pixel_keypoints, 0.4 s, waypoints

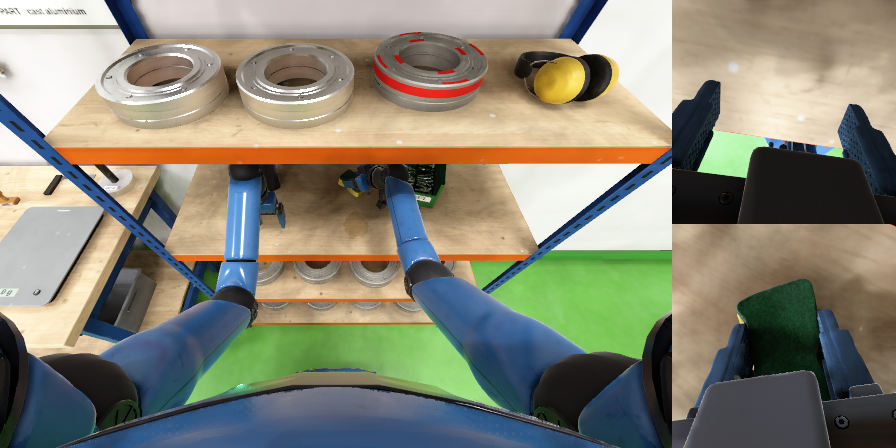R 58 -157 942, -48 -11 87, 77 -53 36, 51. L -216 -4 829, 0 56 83, 100 0 0, 94. Camera 749, 0 -56 -83

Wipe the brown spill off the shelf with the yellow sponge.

R530428541505436539517425534 L420460500
